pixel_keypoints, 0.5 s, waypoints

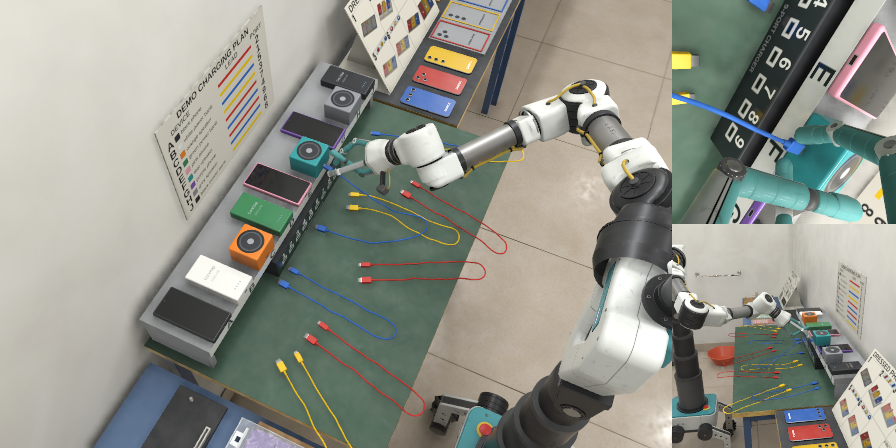R 1 -134 1596, -63 13 76, -65 -63 -43, 46, tips 0 53 154, 15 8 199, -15 9 200. Base. Camera 1385, -1 -55 -83

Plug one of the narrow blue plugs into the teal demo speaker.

R534417506507436505491405499t500500500i500500500m500500500 B500500500
